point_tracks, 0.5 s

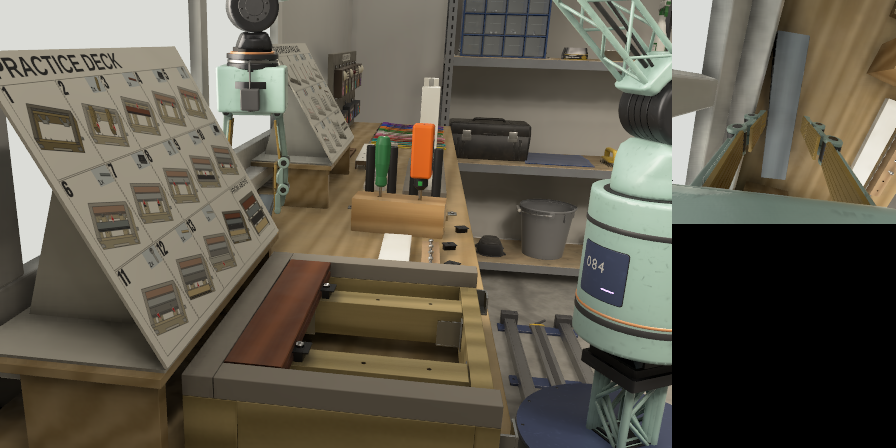R -150 -47 1189, -2 96 29, 100 1 3, 70. Base. Camera 388, 3 -96 -28
0: (253.0, 133.4, 1.154)
1: (230.0, 197.6, 1.188)
2: (278.4, 198.2, 1.190)
base: (0.000, 0.000, 0.000)

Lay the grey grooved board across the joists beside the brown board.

0: (258.0, 143.8, 1.161)
1: (234.5, 207.4, 1.194)
2: (282.6, 208.2, 1.196)
